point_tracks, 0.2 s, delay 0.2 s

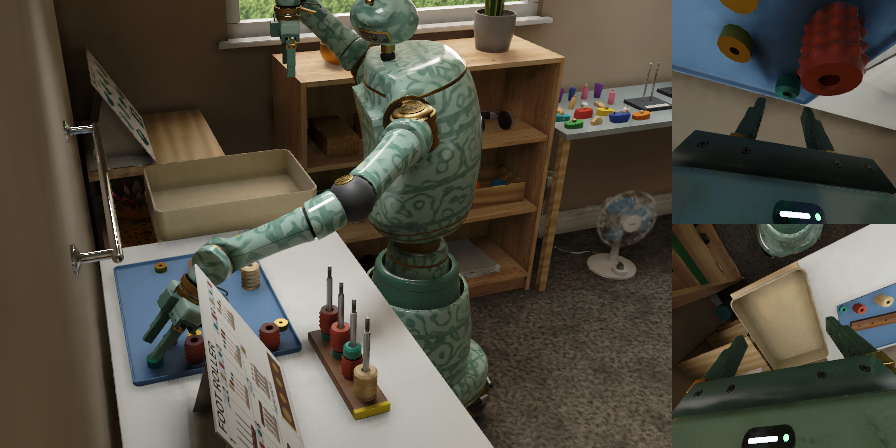R -123 -412 1876, -2 88 47, 16 47 -87, 110. L -356 237 1414, -60 80 8, 45 42 -79, 51. Base. Camera 933, 1 -88 -47
0: (287.0, 17.4, 1.819)
1: (285.1, 57.5, 1.932)
2: (290.5, 71.5, 1.819)
10: (188.7, 295.7, 1.404)
11: (157.6, 354.2, 1.387)
12: (148.5, 334.2, 1.442)
base: (0.000, 0.000, 0.000)

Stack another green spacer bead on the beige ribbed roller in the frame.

0: (287.0, 17.4, 1.819)
1: (285.2, 57.5, 1.932)
2: (290.6, 71.5, 1.819)
10: (189.6, 307.0, 1.417)
11: (159.0, 365.2, 1.399)
12: (149.6, 345.0, 1.454)
